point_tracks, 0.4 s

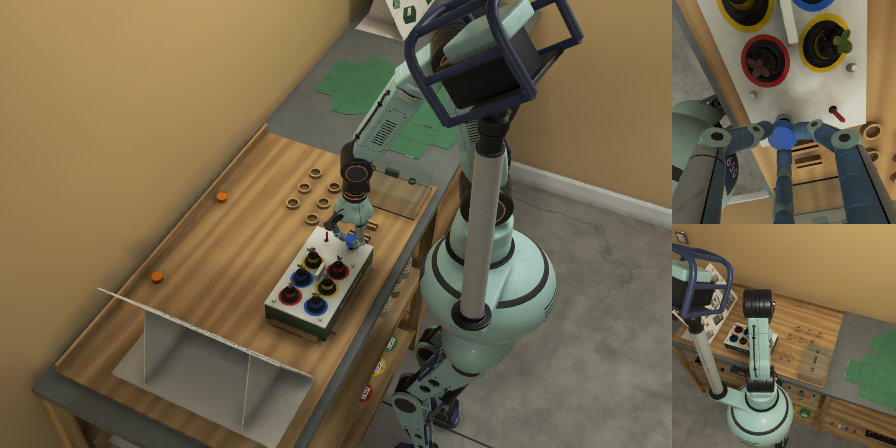R 40 35 1818, -2 69 73, -33 -69 64, 26, tips 0 -22 145, 17 10 145, -18 11 145. Base. Camera 2313, 2 -69 -72
0: (353.0, 203.0, 1.731)
1: (354.3, 243.7, 1.803)
2: (348.0, 230.7, 1.833)
3: (0.000, -0.022, 0.145)
4: (0.017, 0.010, 0.145)
5: (-0.018, 0.011, 0.145)
base: (0.000, 0.000, 0.000)

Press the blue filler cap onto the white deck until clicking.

0: (352.2, 205.3, 1.739)
1: (352.9, 244.0, 1.815)
2: (348.6, 235.3, 1.836)
3: (0.000, 0.002, 0.133)
4: (-0.011, -0.006, 0.126)
5: (0.011, -0.007, 0.125)
